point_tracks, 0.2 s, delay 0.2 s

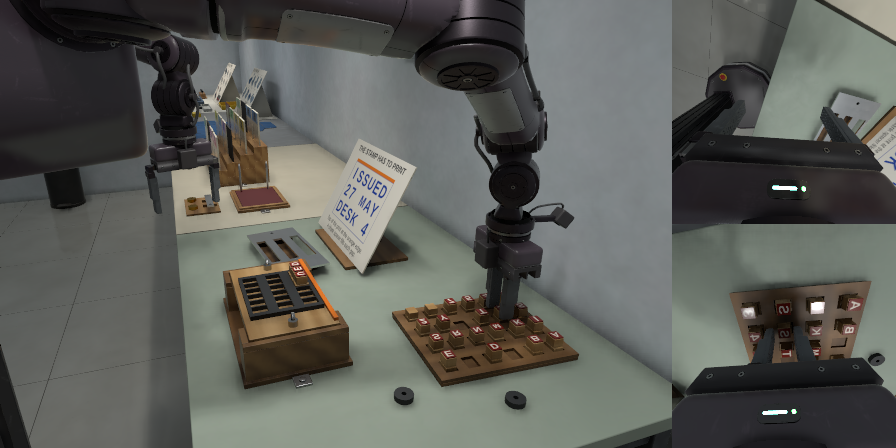R 263 131 790, 1 94 35, 27 34 -90, 28. L -305 -47 1008, 1 93 36, 82 -21 53, 110. Base. Camera 1203, -1 -93 -36
0: (507.0, 235.2, 0.747)
1: (490.5, 297.3, 0.811)
2: (507.3, 311.8, 0.768)
10: (179.0, 142.1, 0.965)
11: (216.5, 194.4, 1.043)
12: (154.3, 206.5, 0.974)
base: (0.000, 0.000, 0.000)

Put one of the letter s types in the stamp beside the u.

0: (506.7, 238.5, 0.749)
1: (490.3, 300.3, 0.813)
2: (507.1, 314.9, 0.770)
10: (179.0, 142.1, 0.965)
11: (216.5, 194.4, 1.043)
12: (154.2, 206.4, 0.974)
